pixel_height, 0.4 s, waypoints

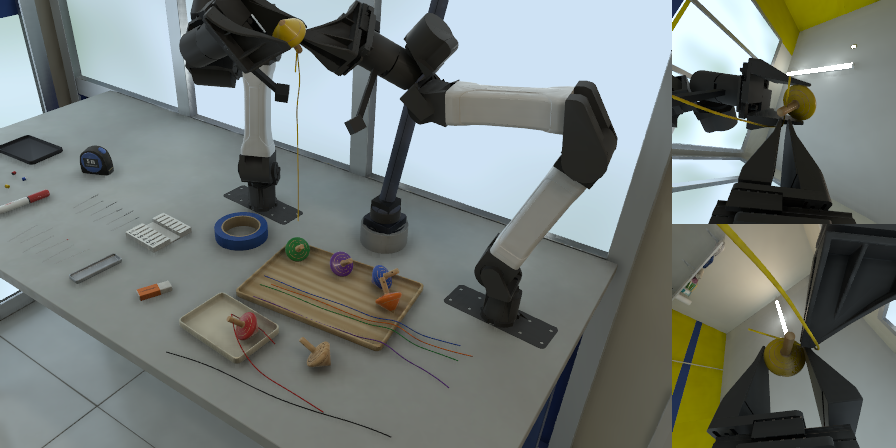R -58 256 882, 69 -46 -55, 42 -37 83, 46. L -38 268 913, -84 -51 -19, 53 -67 -52, 8. Camera 750, 1 54 84, 100 -2 0

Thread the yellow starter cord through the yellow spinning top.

R290036494500500500495 L305038482500500500500
